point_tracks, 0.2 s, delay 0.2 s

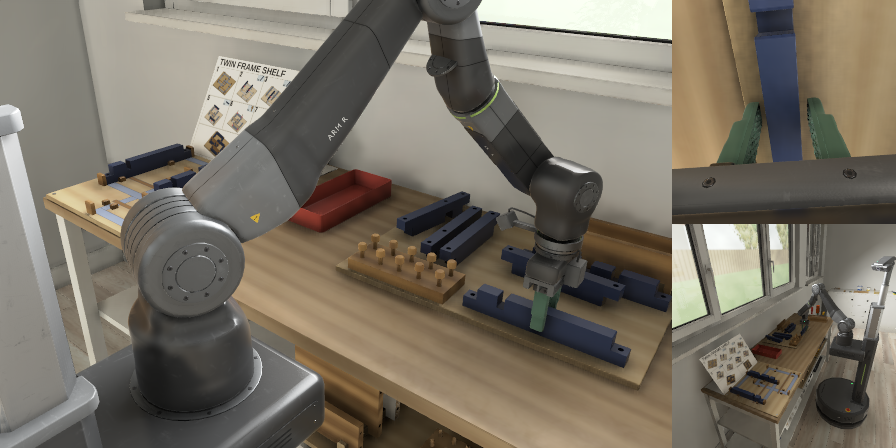R 336 149 973, 0 89 45, 62 -35 70, 38. Base. Camera 609, 0 -90 -44
0: (554.8, 250.1, 0.919)
1: (535.6, 323.3, 0.952)
2: (549.0, 307.0, 0.993)
base: (0.000, 0.000, 0.000)

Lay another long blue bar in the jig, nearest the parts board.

0: (554.8, 249.8, 0.919)
1: (540.1, 317.5, 0.965)
2: (544.8, 311.9, 0.979)
